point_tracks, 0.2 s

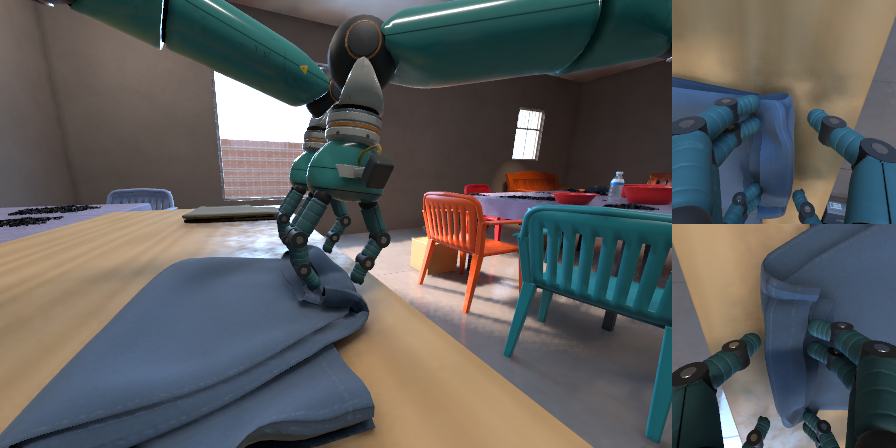R -1 57 285, -12 98 14, -93 -6 -37, 43, tips 0 -30 145, 12 30 146, -12 29 147. L -42 33 401, -12 98 14, 93 6 37, 43, tips 0 31 145, 12 -29 146, -12 -29 147. Base. Head -3 11. Camera 149, 0 -98 -20
0: (347.2, 169.0, 0.268)
1: (357.8, 270.6, 0.297)
2: (309.2, 271.4, 0.273)
3: (0.000, -0.030, 0.145)
4: (0.012, 0.030, 0.146)
5: (-0.012, 0.029, 0.147)
10: (318.0, 170.3, 0.383)
11: (327.5, 243.2, 0.412)
12: (291.4, 242.1, 0.389)
13: (0.000, 0.031, 0.145)
14: (0.012, -0.029, 0.146)
15: (-0.012, -0.029, 0.147)
base: (0.000, 0.000, 0.000)
head: (-0.051, 0.200)

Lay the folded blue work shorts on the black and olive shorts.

0: (357.8, 167.0, 0.271)
1: (367.9, 267.1, 0.301)
2: (321.0, 268.3, 0.278)
5: (-0.012, 0.030, 0.146)
10: (324.7, 168.7, 0.387)
11: (334.6, 240.9, 0.416)
12: (299.4, 240.2, 0.393)
13: (0.000, 0.031, 0.146)
14: (0.012, -0.030, 0.147)
15: (-0.012, -0.030, 0.147)
